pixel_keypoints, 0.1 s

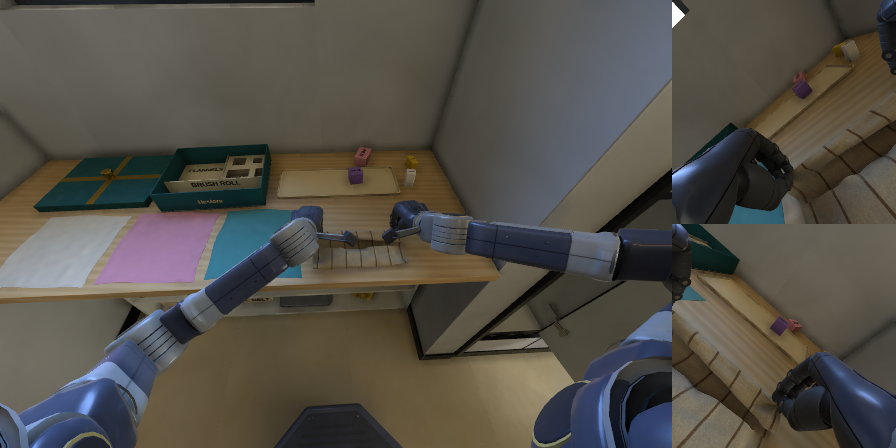R 168 14 693, -4 46 89, -17 -88 44, 0, tips 15 51 120, 23 54 125, 4 54 126, -13 49 122, -28 51 109. L -52 26 687, 1 45 89, -4 89 -45, 0, tips 16 -47 121, 21 -58 125, 4 -54 124, -13 -51 122, -28 -53 109. Base. Camera 1417, 0 -67 -74

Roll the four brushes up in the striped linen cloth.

R575480472562515482560505481t503515492i497485493m501493496r500500500l500499500 L475488476480522485480512483t502483492i499516494m500505498r500500500l500500500 B500500500
